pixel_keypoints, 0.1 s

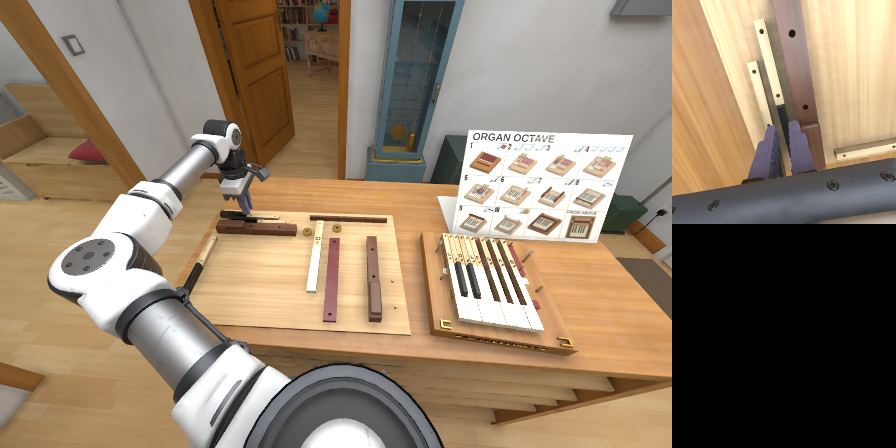R -263 -47 722, 0 70 71, -5 71 -70, 13. Base. Camera 1459, 0 -70 -71

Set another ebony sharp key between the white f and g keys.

R400426507414471507410482507 B500500500
